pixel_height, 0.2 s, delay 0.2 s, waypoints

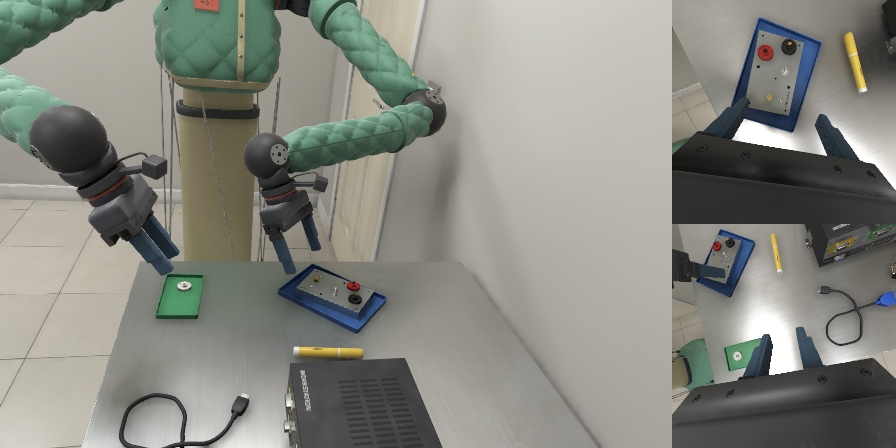R -206 409 595, 54 84 5, 9 0 -100, 34. L -4 505 791, 41 89 -19, -43 0 -90, 94. Camera 594, 6 47 88, 99 -12 0

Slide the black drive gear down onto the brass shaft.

R165257184501500501500 L292250101500499501500
